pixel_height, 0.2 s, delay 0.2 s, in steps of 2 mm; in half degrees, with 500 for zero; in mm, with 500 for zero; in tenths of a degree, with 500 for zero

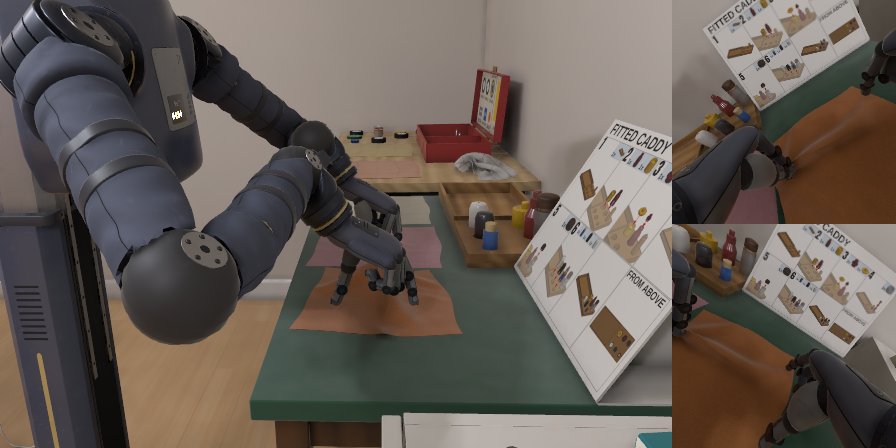R 49 354 790, 1 99 12, 100 0 -5, 68, tips 15 -11 123, 15 100 125, 6 43 74, -10 40 66, -21 39 59. L 62 353 974, 1 99 -12, -100 2 6, 0, tips 13 -44 125, 22 -47 124, 6 -56 127, -10 -43 56, -22 -42 51. Base. Camera 1150, -1 29 96, 100 3 0

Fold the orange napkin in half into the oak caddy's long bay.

R375300395500500500476t500514501i500481501m500500500r500500500l500500500 Lt504475490i498509496m500514493r500500500l501501500 B500500500
